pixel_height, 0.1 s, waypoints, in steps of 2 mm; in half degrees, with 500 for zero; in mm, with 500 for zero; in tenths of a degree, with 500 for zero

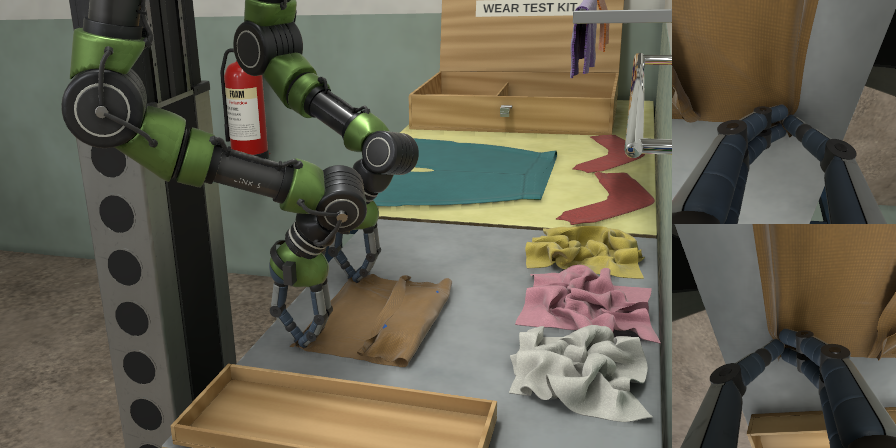R -79 587 1144, 0 100 0, 95 0 -32, 0, tips 0 -9 146, 12 4 147, -12 4 147. L 7 586 1382, 0 100 0, -95 0 32, 0, tips 0 8 147, 12 -5 148, -12 -4 147. Base. Camera 1405, -2 34 94, 100 5 0

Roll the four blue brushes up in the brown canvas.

R303334408501501501501t500525487i500482490m500483491 L356271408500500500500t500474485i500520489m500517490 B500500500
